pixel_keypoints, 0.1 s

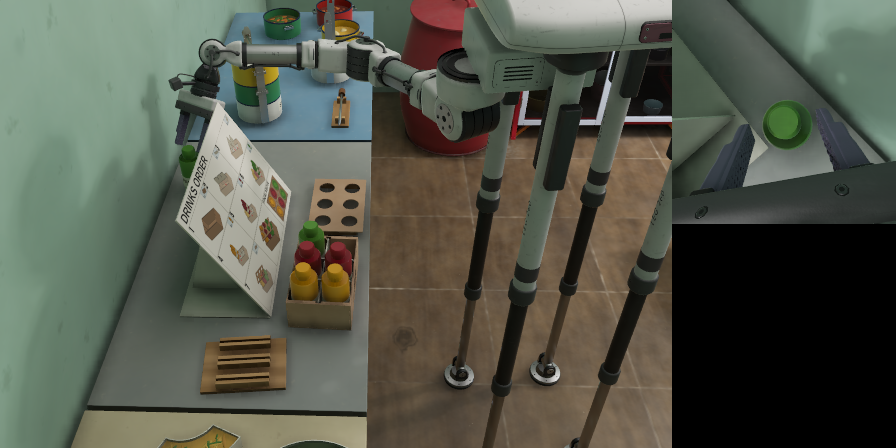R -355 -195 1664, -29 94 17, -84 -33 43, 60. Base. Camera 1065, -3 -76 -65

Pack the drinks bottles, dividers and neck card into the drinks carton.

R365316501365394501340380501 B500500500
